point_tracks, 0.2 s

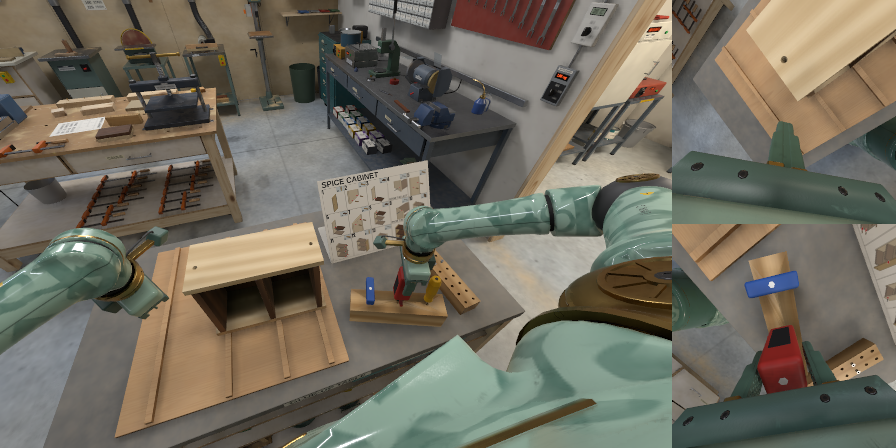R 183 150 675, 0 69 72, 5 -72 69, 50. L -361 144 514, -17 45 88, 78 61 -16, 0. Base. Head -30 45. Camera 1628, 0 -71 -71
0: (415.1, 252.4, 0.588)
1: (406.7, 292.5, 0.650)
2: (403.0, 269.1, 0.699)
10: (120.8, 280.1, 0.409)
11: (157.8, 298.4, 0.513)
12: (151.1, 291.9, 0.516)
base: (0.000, 0.000, 0.000)
head: (-0.525, 0.786)

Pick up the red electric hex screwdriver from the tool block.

0: (415.0, 252.2, 0.588)
1: (405.9, 287.4, 0.660)
2: (403.7, 273.3, 0.689)
10: (120.8, 280.2, 0.409)
11: (157.7, 298.5, 0.513)
12: (151.1, 291.9, 0.516)
head: (-0.522, 0.785)
